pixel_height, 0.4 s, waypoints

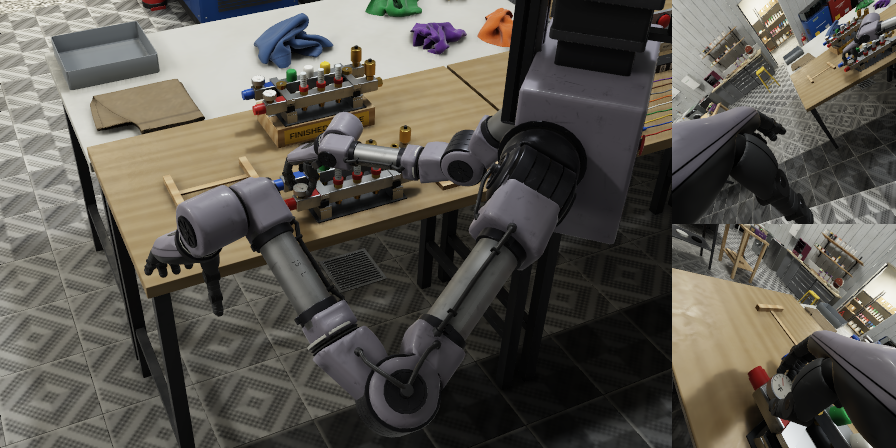R -92 1239 1742, -5 100 2, -81 -5 59, 33, tips 14 24 124, 23 71 126, 5 71 126, -12 43 56, -28 40 51. L -209 877 982, 0 100 0, 56 0 -83, 96, tips 15 12 123, 26 -105 124, 5 -106 125, -16 -106 122, -40 -102 103. Base. Camera 1335, 0 61 79, 100 1 0

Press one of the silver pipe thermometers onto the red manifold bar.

R300185101500500500511t501493500i501506499m500507500r500499502l500500502 L198285458t500500500 B500500500
